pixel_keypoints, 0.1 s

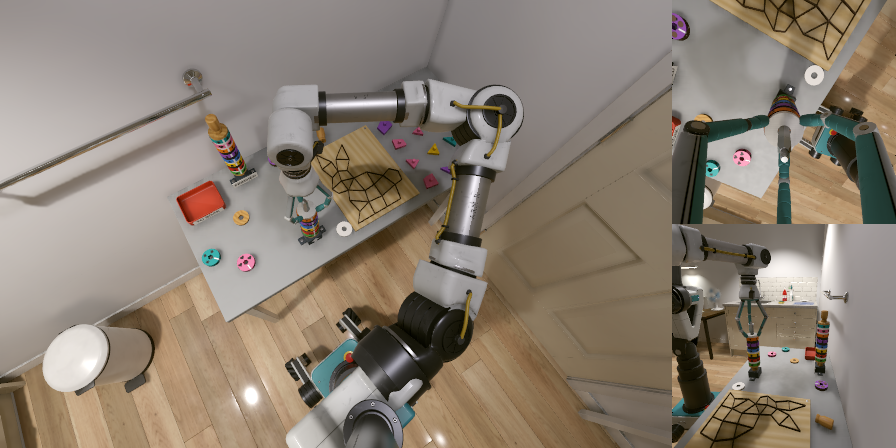R -77 -40 816, 1 36 93, 51 80 -31, 44, tips 0 -28 199, 25 14 199, -25 15 199. Camera 1721, 0 -36 -93

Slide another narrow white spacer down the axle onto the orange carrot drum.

R464443499465463498474488501t500500500i500500500m500500500
